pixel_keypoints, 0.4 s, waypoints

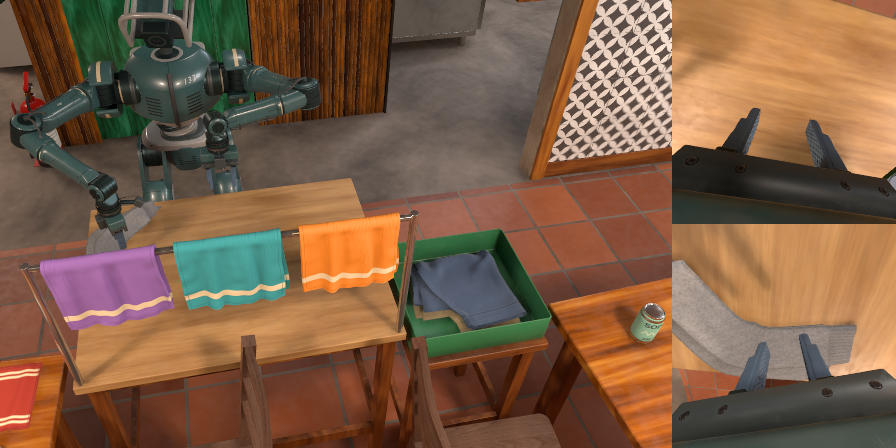R -655 49 1906, -1 72 69, 54 59 -61, 39. L -354 -126 1964, 0 81 58, 98 -12 17, 59. Base. Camera 2242, 1 -72 -69

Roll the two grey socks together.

R274536465281565469285587468 L382388500 B500500500
